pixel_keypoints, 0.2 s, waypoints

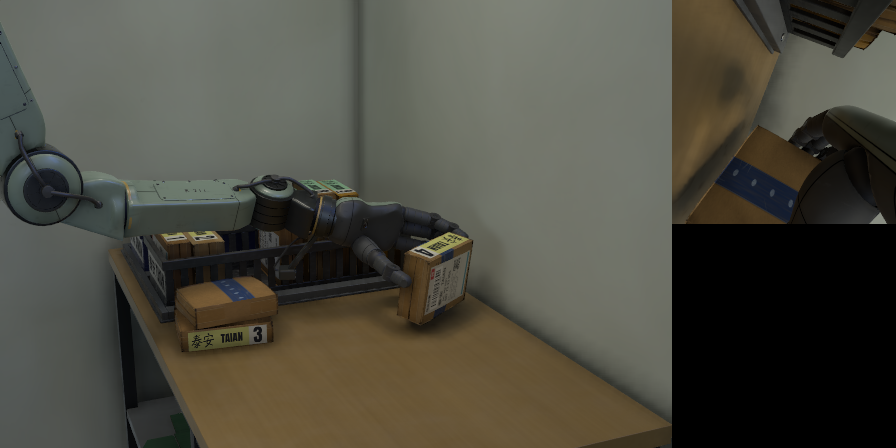R 141 65 1374, 75 46 -47, 61 -22 77, 115, tips 21 -15 145, 28 131 144, 6 130 148, -16 129 144. Base. Camera 521, -1 -96 -27

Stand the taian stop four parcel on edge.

R531514501568586502613553500t496509501i500494502m499492501r500494502 B500500500
